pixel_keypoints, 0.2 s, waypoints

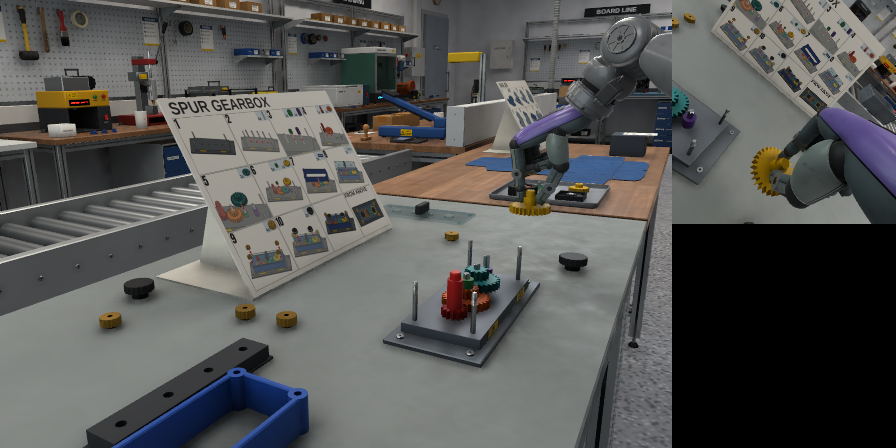R 290 -43 815, 2 97 25, -85 -11 52, 0, tips 15 38 122, 15 65 123, 7 32 71, -8 29 64, -17 31 56. Base. Camera 1137, -2 -97 -25

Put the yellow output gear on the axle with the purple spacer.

R685335450688467449670464453t502515494i502485496m500500500r500500498l501500501
